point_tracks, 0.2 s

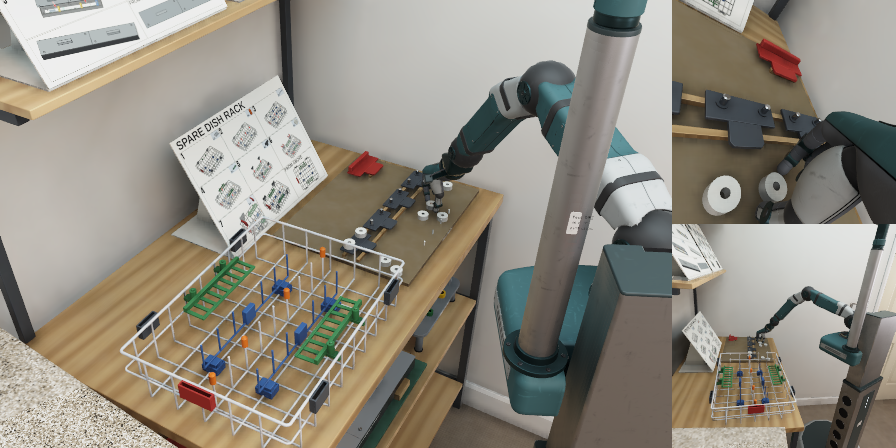R 241 -54 1736, 0 81 59, -30 -56 77, 20, tips 15 22 124, 15 71 125, 7 43 74. Base. Camera 998, 0 -81 -58
0: (434.8, 160.5, 1.665)
1: (434.0, 205.9, 1.720)
2: (427.5, 197.4, 1.751)
3: (0.015, 0.022, 0.124)
4: (0.015, 0.071, 0.125)
5: (0.007, 0.043, 0.074)
base: (0.000, 0.000, 0.000)

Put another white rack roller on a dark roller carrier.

0: (434.8, 160.5, 1.665)
1: (433.5, 205.3, 1.723)
2: (428.0, 198.0, 1.749)
3: (0.015, 0.026, 0.125)
4: (0.015, 0.066, 0.125)
